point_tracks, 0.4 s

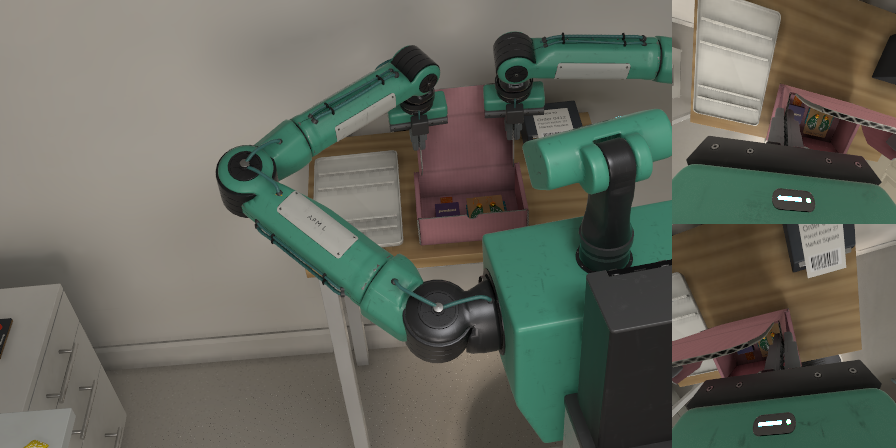R 350 -181 1817, 15 56 81, 99 -4 -15, 3. L 165 -162 1832, 11 55 83, 99 -14 -3, 2. Base. Camera 1347, -13 -72 -69
0: (512.7, 90.2, 1.719)
1: (506.3, 131.8, 1.818)
2: (518.1, 131.1, 1.815)
10: (415.5, 102.0, 1.733)
11: (423.3, 141.0, 1.832)
12: (412.1, 142.6, 1.833)
base: (0.000, 0.000, 0.000)

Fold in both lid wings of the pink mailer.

0: (513.0, 93.6, 1.715)
1: (507.0, 133.2, 1.817)
2: (517.3, 132.6, 1.814)
10: (416.0, 105.2, 1.730)
11: (423.2, 142.6, 1.831)
12: (413.2, 144.1, 1.832)
